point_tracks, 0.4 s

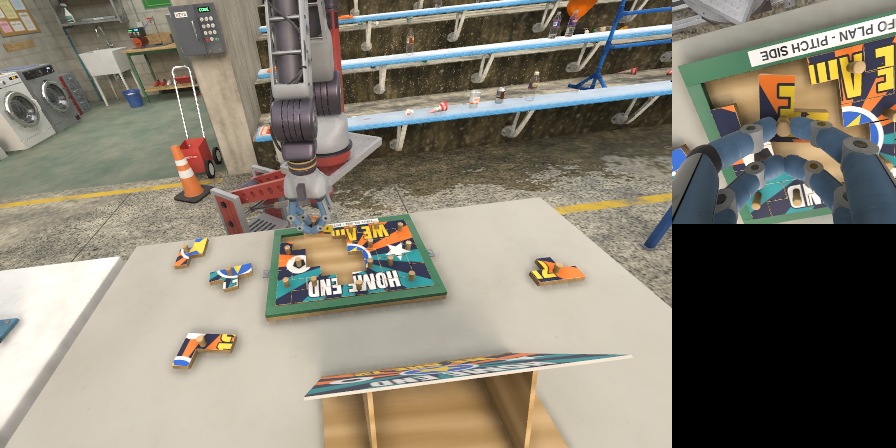R -56 2 727, 8 78 62, 99 0 -14, 8, tips 18 -12 146, 18 12 146, -18 6 143, -18 -6 143. Base. Camera 1335, -8 -79 -61
0: (304.3, 180.1, 0.653)
1: (305.7, 223.6, 0.729)
2: (317.3, 223.7, 0.725)
3: (0.018, -0.012, 0.146)
4: (0.018, 0.012, 0.146)
5: (-0.018, 0.006, 0.143)
6: (-0.018, -0.006, 0.143)
base: (0.000, 0.000, 0.000)

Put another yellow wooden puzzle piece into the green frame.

0: (318.7, 183.7, 0.667)
1: (320.7, 226.5, 0.741)
2: (328.8, 225.3, 0.742)
3: (0.018, -0.001, 0.142)
4: (0.018, -0.004, 0.139)
5: (-0.018, -0.002, 0.140)
6: (-0.018, 0.001, 0.140)
